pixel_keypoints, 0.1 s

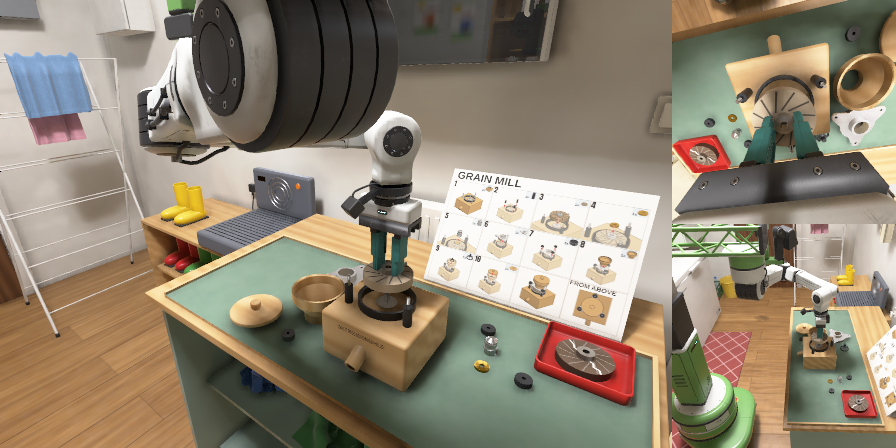R 93 72 666, 3 92 38, -79 -22 57, 28. Camera 516, -3 -92 -38

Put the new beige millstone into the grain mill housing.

R552466501560565505541555498
